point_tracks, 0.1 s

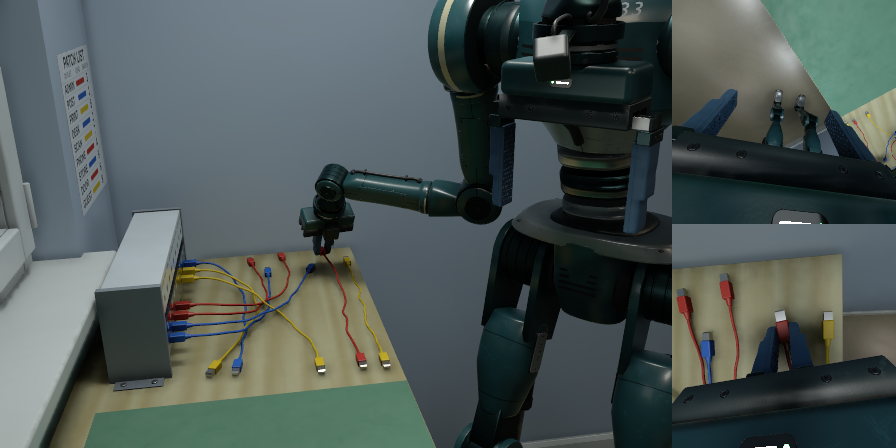R -32 55 1566, -12 67 73, 95 -13 28, 15. L 199 -18 601, 4 94 33, -73 -20 65, 110. Base. Camera 615, -4 -94 -33
0: (327.1, 211.0, 1.478)
1: (313.7, 248.2, 1.561)
2: (328.4, 246.1, 1.571)
10: (574.4, 61.1, 0.561)
11: (497.3, 189.5, 0.643)
12: (639.9, 216.6, 0.558)
base: (0.000, 0.000, 0.000)

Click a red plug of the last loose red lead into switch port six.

0: (318.6, 208.0, 1.458)
1: (304.8, 246.4, 1.538)
2: (312.9, 244.7, 1.547)
10: (573.7, 61.3, 0.561)
11: (496.7, 189.7, 0.643)
12: (639.2, 216.8, 0.558)
